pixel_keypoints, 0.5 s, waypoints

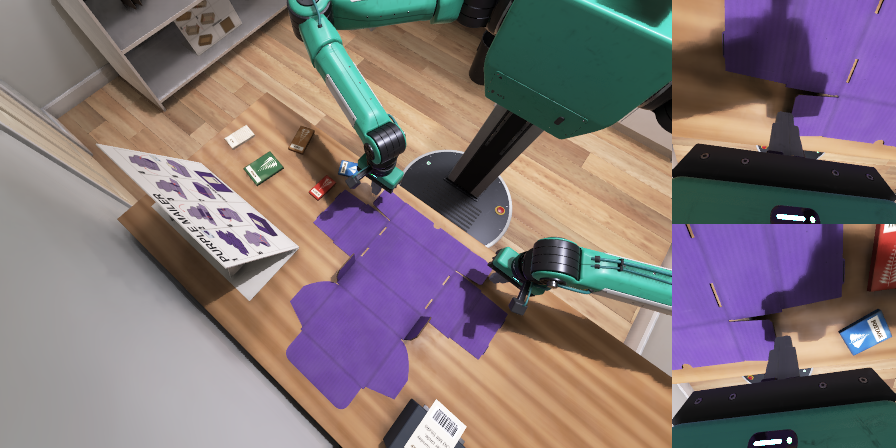R 114 -97 846, 4 37 93, -76 -59 27, 0. L 403 136 756, -2 32 95, -76 -62 19, 0. Base. Camera 1628, -1 -35 -94

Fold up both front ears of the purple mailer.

R543424542544462533536454536 L676569549645575542651583544 B500500500
